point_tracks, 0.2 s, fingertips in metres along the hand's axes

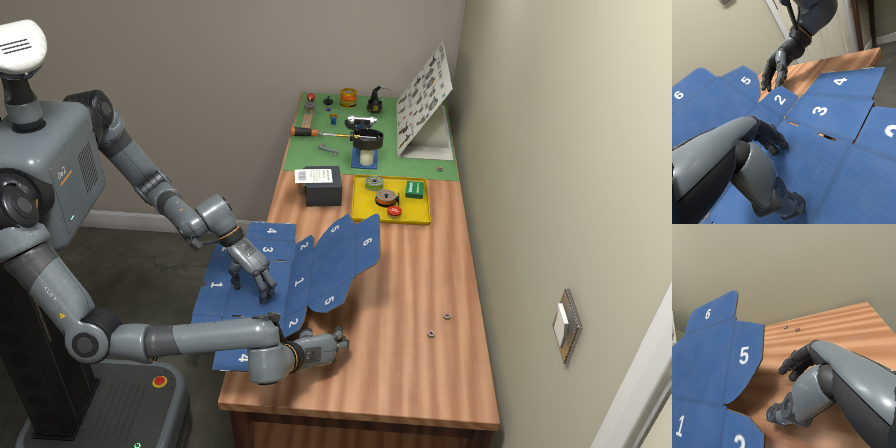R -35 254 1404, -1 -9 100, 100 6 2, 50, tips 17 20 126, 27 86 127, 6 86 124, -13 40 64. L -217 169 1541, -2 83 56, -88 -29 38, 67, tips 16 -5 123, 27 -87 125, 6 -90 125, -13 -40 67. Base. Camera 1893, 3 -80 -61
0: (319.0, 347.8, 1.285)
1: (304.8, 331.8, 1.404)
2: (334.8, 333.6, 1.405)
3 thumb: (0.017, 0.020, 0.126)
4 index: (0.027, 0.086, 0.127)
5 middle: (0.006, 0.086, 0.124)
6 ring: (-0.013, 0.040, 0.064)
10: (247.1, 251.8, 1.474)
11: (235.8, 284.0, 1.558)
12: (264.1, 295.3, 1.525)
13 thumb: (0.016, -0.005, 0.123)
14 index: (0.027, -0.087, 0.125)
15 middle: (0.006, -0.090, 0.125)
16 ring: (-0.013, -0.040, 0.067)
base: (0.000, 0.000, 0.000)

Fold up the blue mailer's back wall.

0: (315.3, 357.5, 1.262)
1: (299.6, 344.0, 1.379)
2: (325.2, 345.6, 1.384)
3 thumb: (0.017, 0.015, 0.123)
4 index: (0.027, 0.087, 0.125)
5 middle: (0.006, 0.087, 0.124)
10: (248.1, 256.5, 1.485)
11: (239.2, 289.2, 1.566)
12: (262.5, 298.5, 1.538)
13 thumb: (0.015, -0.012, 0.124)
15 middle: (0.006, -0.095, 0.125)
